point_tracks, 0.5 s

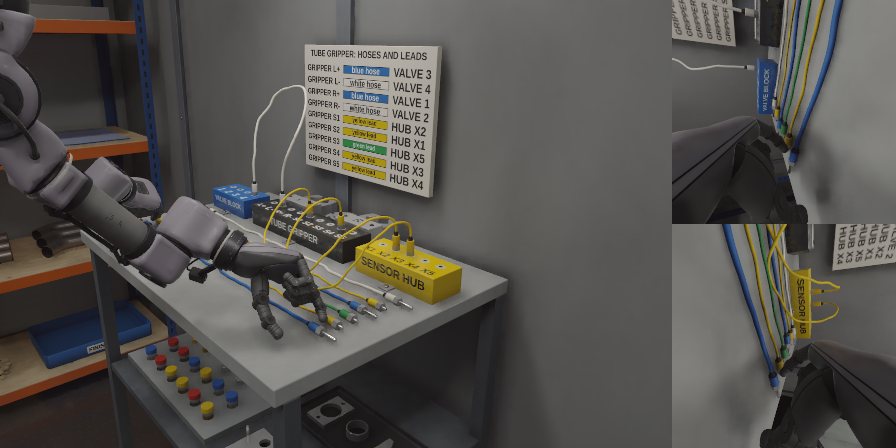R -52 147 817, 47 82 -34, 80 -22 56, 47, tips 15 4 123, 24 88 125, 5 43 74, -11 40 66, -27 38 59. L -474 -14 1283, -51 45 74, -72 25 -65, 46, tips 15 -5 123, 24 -88 124, 5 -43 74, -11 -41 65, -27 -38 59. Base. Camera 1309, 1 -95 -32
0: (266.6, 253.7, 0.858)
1: (281.5, 327.4, 0.799)
2: (318.3, 313.1, 0.836)
3: (0.015, 0.004, 0.123)
4: (0.024, 0.088, 0.125)
5: (0.005, 0.043, 0.074)
6: (-0.011, 0.040, 0.066)
7: (-0.027, 0.038, 0.059)
10: (147.7, 192.3, 1.195)
11: (121.4, 220.5, 1.262)
12: (148.2, 213.6, 1.304)
13: (0.015, -0.005, 0.123)
14: (0.024, -0.088, 0.124)
15: (0.005, -0.043, 0.074)
16: (-0.011, -0.041, 0.065)
17: (-0.027, -0.038, 0.059)
base: (0.000, 0.000, 0.000)

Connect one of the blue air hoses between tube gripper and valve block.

0: (256.3, 259.8, 0.847)
1: (272.3, 334.5, 0.789)
2: (306.7, 321.0, 0.824)
3: (0.015, 0.009, 0.116)
4: (0.024, 0.083, 0.118)
6: (-0.012, 0.040, 0.065)
10: (139.1, 196.2, 1.184)
11: (114.3, 224.1, 1.253)
12: (139.0, 217.8, 1.292)
13: (0.015, -0.010, 0.116)
14: (0.024, -0.083, 0.117)
15: (0.005, -0.044, 0.074)
16: (-0.012, -0.041, 0.065)
